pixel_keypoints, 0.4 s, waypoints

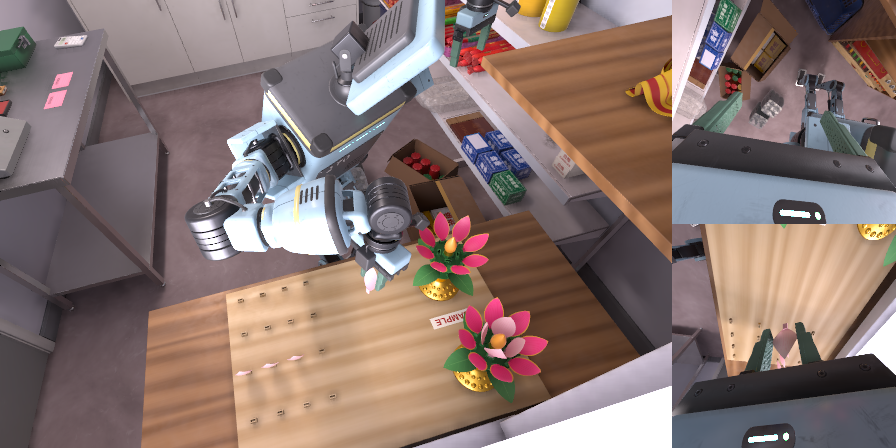R 75 109 728, -4 67 75, 64 59 -49, 32. L 369 -478 998, 7 59 81, -76 56 -34, 110. Base. Camera 890, -7 -59 -81

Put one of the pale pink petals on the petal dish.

R566478508550541488572540519 L641176500
